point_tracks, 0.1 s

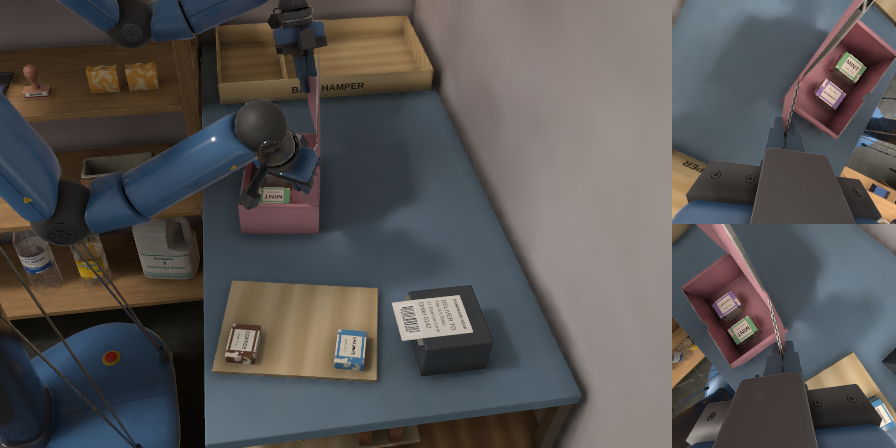R -57 -71 1134, 22 30 93, 90 31 -31, 6. L -57 -288 1360, 16 91 38, -90 30 -32, 6. Base. Camera 902, 2 -72 -69
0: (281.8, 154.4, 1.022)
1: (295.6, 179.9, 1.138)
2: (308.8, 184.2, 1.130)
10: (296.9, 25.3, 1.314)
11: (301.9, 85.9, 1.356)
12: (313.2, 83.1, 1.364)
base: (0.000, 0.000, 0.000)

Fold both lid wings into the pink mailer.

0: (271.7, 150.6, 1.030)
1: (293.2, 178.0, 1.142)
2: (302.4, 182.3, 1.134)
10: (289.8, 27.7, 1.307)
11: (299.7, 87.6, 1.352)
12: (307.9, 84.7, 1.360)
